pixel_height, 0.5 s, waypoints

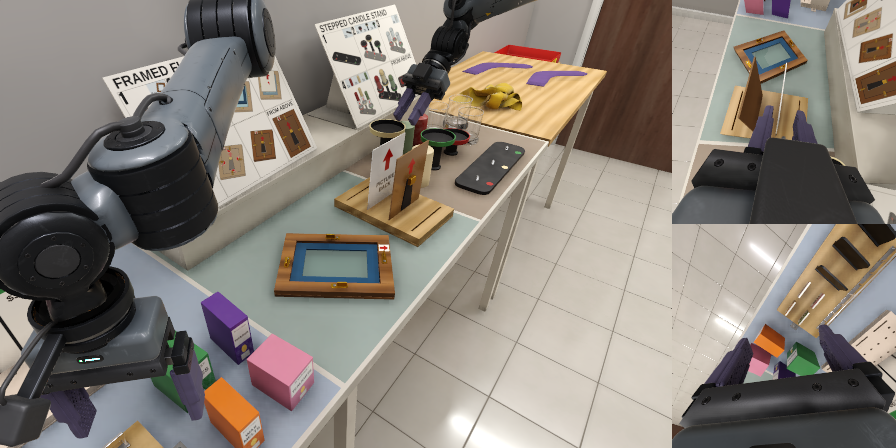R -188 379 218, 3 100 -2, -99 3 -15, 94. L 164 367 932, -51 64 -58, -75 0 66, 31. Base. Camera 589, 0 59 81, 100 0 0

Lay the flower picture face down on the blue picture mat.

R139408210 L393134188501500500500
